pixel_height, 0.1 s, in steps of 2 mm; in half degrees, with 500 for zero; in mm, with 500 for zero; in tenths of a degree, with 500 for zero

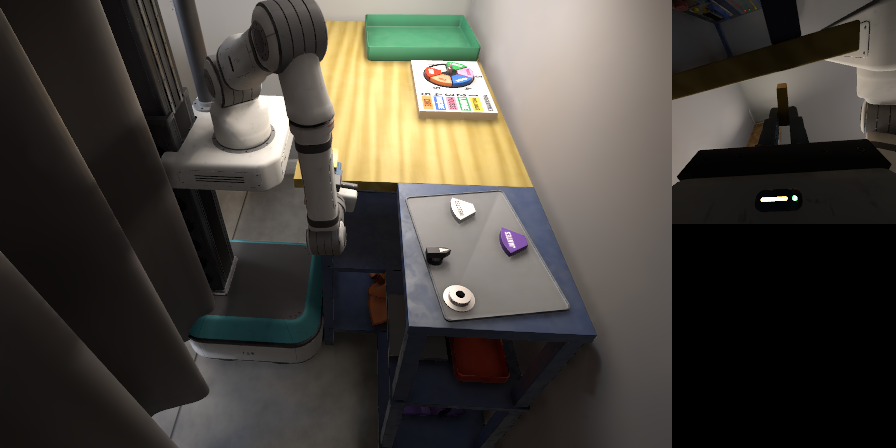R -7 604 774, 6 0 100, -99 -16 6, 13. Base. Camera 1517, 0 72 70, 100 0 0

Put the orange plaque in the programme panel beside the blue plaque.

R332167456503501556496
